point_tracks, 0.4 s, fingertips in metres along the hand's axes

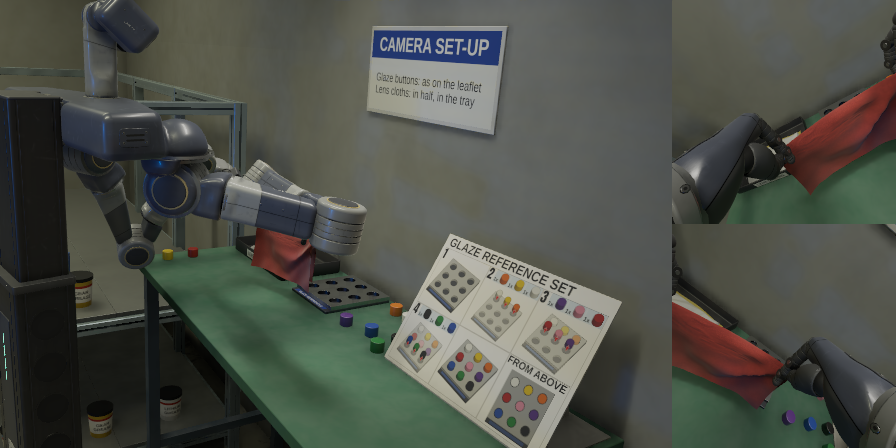R -71 42 1548, 7 88 47, 76 -35 54, 0, tips 10 64 117, 22 42 122, 5 76 124, -10 43 56, -22 42 51. L -199 -10 1697, 18 92 36, -76 36 -54, 0, tips 12 -51 119, 21 -39 121, 5 -60 123, -10 -43 56, -22 -42 51. Base. Camera 627, 6 -96 -26
0: (300.9, 195.8, 1.491)
1: (302.5, 241.8, 1.542)
2: (309.0, 238.7, 1.553)
3 thumb: (0.010, 0.064, 0.117)
4 index: (0.022, 0.042, 0.122)
5 middle: (0.005, 0.076, 0.124)
6 ring: (-0.010, 0.043, 0.056)
7 little: (-0.022, 0.042, 0.051)
10: (249.9, 176.9, 1.654)
11: (257.0, 220.7, 1.692)
12: (263.2, 218.0, 1.703)
13 thumb: (0.012, -0.051, 0.119)
14 index: (0.021, -0.039, 0.121)
15 middle: (0.005, -0.060, 0.123)
16 ring: (-0.010, -0.043, 0.056)
17 little: (-0.022, -0.042, 0.051)
base: (0.000, 0.000, 0.000)

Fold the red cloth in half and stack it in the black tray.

0: (301.1, 195.9, 1.491)
1: (302.6, 241.8, 1.542)
2: (309.3, 238.7, 1.553)
3 thumb: (0.020, 0.088, 0.099)
4 index: (0.016, 0.026, 0.113)
5 middle: (0.005, 0.061, 0.119)
7 little: (-0.021, 0.041, 0.051)
10: (250.1, 177.0, 1.654)
11: (257.2, 220.8, 1.692)
12: (263.4, 218.1, 1.703)
13 thumb: (0.021, -0.077, 0.101)
14 index: (0.016, -0.028, 0.114)
15 middle: (0.005, -0.042, 0.115)
16 ring: (-0.010, -0.042, 0.056)
17 little: (-0.021, -0.041, 0.051)
base: (0.012, 0.065, 0.023)
